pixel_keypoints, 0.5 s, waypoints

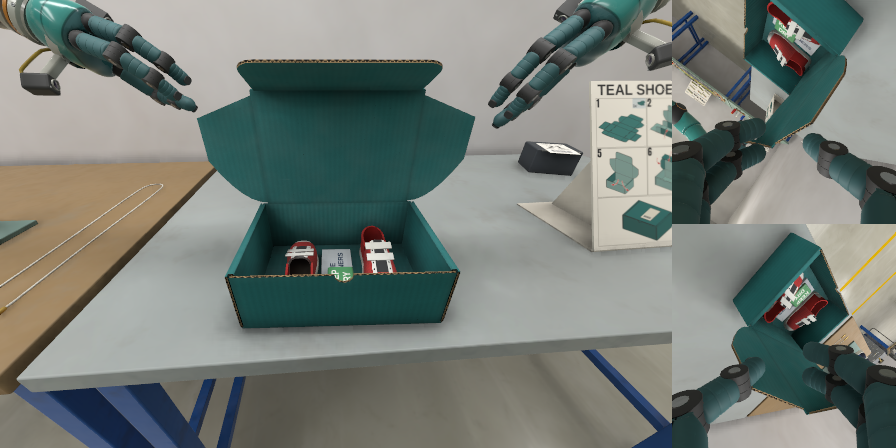R 216 -145 314, -67 66 34, -46 -1 -89, 29, tips 0 -24 146, 12 23 146, -12 22 147. L -202 -168 320, 87 44 22, -26 3 96, 29, tips 0 24 145, 12 -22 146, -12 -22 146. Base. Head 0 32. Camera 1061, 0 -85 -52

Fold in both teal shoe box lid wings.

R728209666642327630657313625t500499499i500501500m500500500 L261208566351328583336314583t500499500i500500500m500501500 B500500500
